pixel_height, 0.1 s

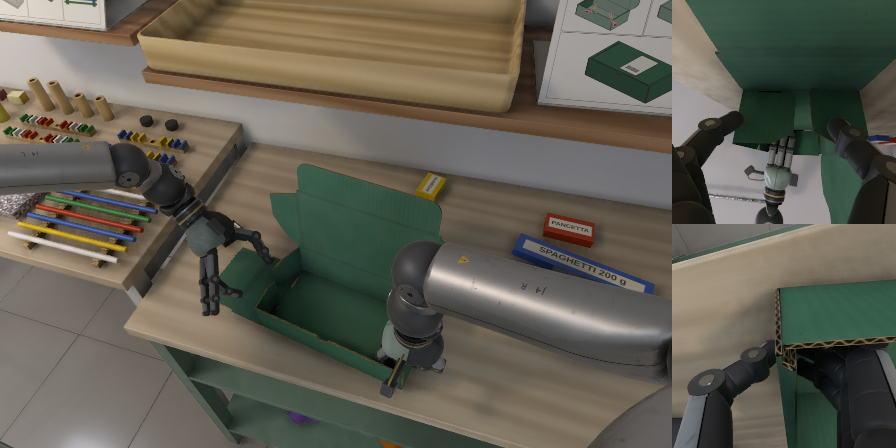R 87 733 332, 5 99 14, -90 -2 44, 7, tips 0 -10 141, 23 16 146, 0 15 146, -23 14 145. L -206 700 499, 60 71 -38, 55 -1 84, 73, tips 0 48 145, 23 -102 130, 0 -43 146, -23 -102 130. Base. Camera 763, -4 75 66, 100 6 0

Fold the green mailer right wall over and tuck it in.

R411360028501500502493t500516491i500489496m500488496r500490496 L261277058500500501490t500501500i500499499m500500499r500500499 B500500500
